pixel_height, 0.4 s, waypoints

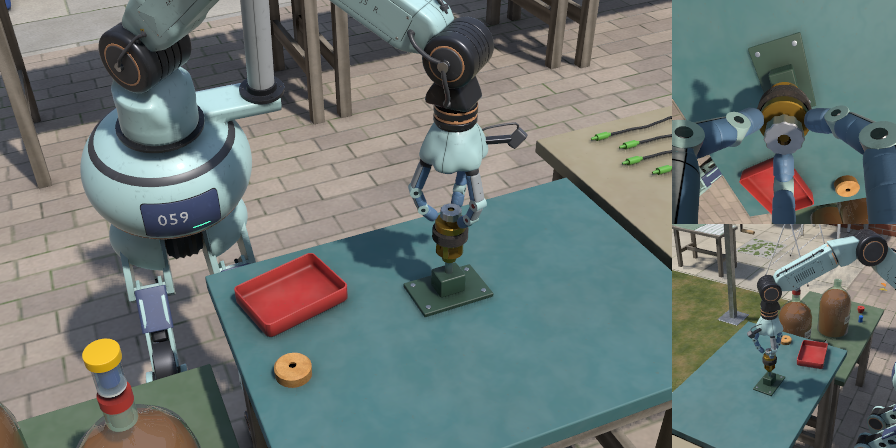R 132 711 974, 0 100 1, -43 0 -90, 38, tips 0 -27 146, 23 14 146, -24 13 147. Camera 871, -3 60 80, 100 5 0

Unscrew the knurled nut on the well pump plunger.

R450209160499612500489t500506500i496497500m506496500
